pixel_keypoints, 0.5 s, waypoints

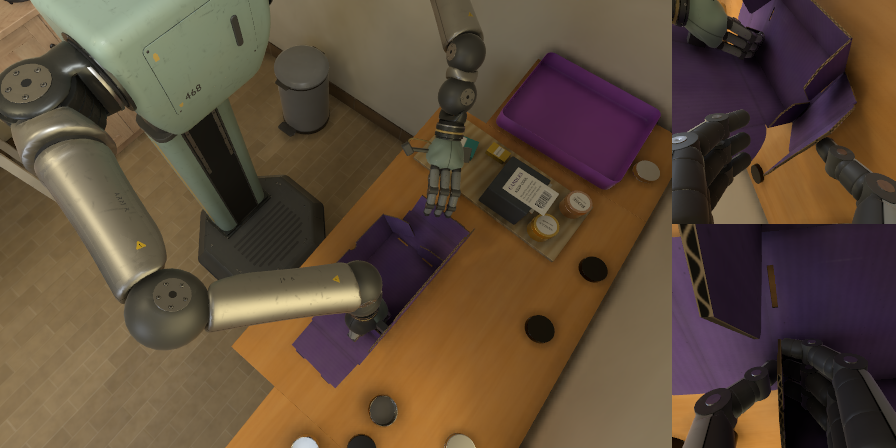R 74 231 915, 13 45 88, 69 -68 25, 0, tips 0 -11 144, 23 5 143, 0 5 146, -23 4 145. L 222 -46 897, -11 93 35, 3 -35 94, 62, tips 0 40 145, 23 -40 147, 0 -40 147, -23 -39 147. Base. Camera 957, 0 -36 -93

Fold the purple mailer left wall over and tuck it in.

R525630518527655515532645515t500517492i500493500m500492496r500496498 L620349532601412548618434556t500501500i500500500m500500500r500500500 B500500500
